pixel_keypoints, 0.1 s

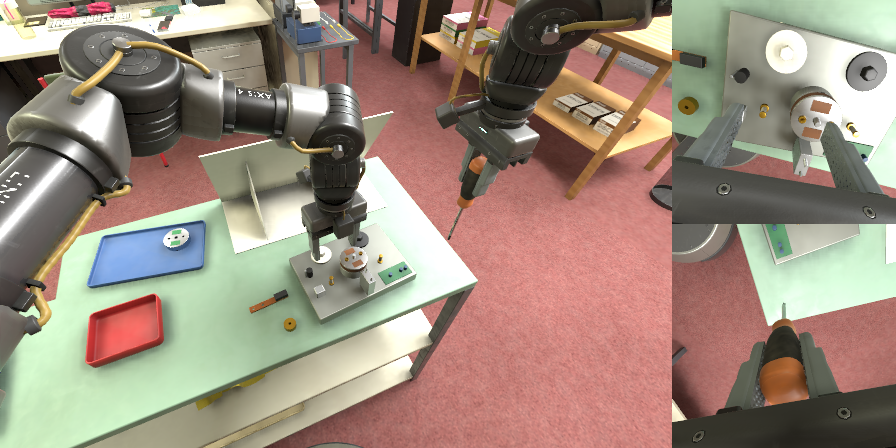R 233 -72 553, 0 65 76, -37 -70 60, 29. L -3 44 660, 0 66 75, 89 -34 30, 72. Base. Camera 649, 0 -66 -76

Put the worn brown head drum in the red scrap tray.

R687340496659440513651429481 L516470516532519514493544515 B500500500
